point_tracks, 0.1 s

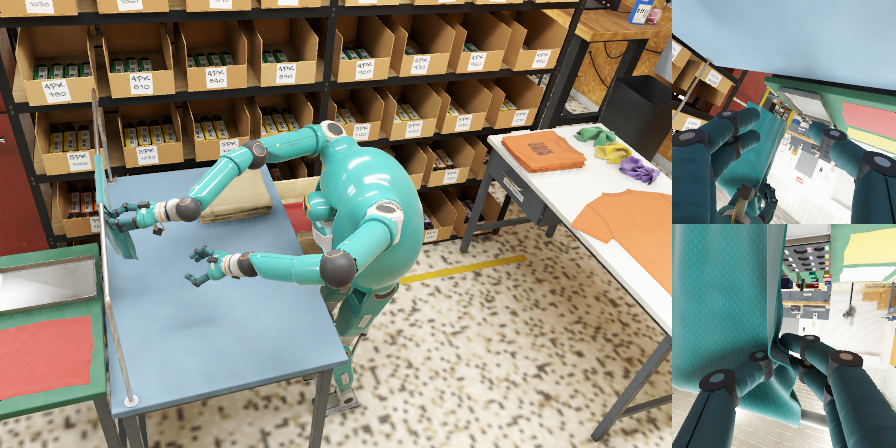R -647 -16 1645, -99 11 12, 0 74 -68, 0, tips 0 -8 146, 12 4 147, -12 4 147. L -431 129 1726, -83 7 56, -23 86 -45, 44, tips 0 31 145, 12 -30 147, -12 -30 146. Base. Camera 2279, 10 -75 -65
0: (149.1, 212.9, 1.631)
1: (110.3, 215.0, 1.652)
2: (108.4, 220.1, 1.638)
3: (0.000, -0.008, 0.146)
4: (0.012, 0.004, 0.147)
5: (-0.012, 0.004, 0.147)
10: (220.4, 264.7, 1.659)
11: (188.2, 275.5, 1.712)
12: (195.5, 256.5, 1.741)
13: (0.000, 0.031, 0.145)
14: (0.012, -0.030, 0.147)
15: (-0.012, -0.030, 0.146)
base: (0.000, 0.000, 0.000)

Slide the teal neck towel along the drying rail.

0: (149.2, 213.3, 1.630)
1: (110.4, 215.3, 1.651)
2: (108.5, 220.4, 1.637)
3: (0.000, 0.016, 0.132)
4: (0.012, -0.012, 0.138)
5: (-0.012, -0.014, 0.137)
10: (220.4, 264.7, 1.659)
11: (188.2, 275.5, 1.712)
12: (195.6, 256.4, 1.741)
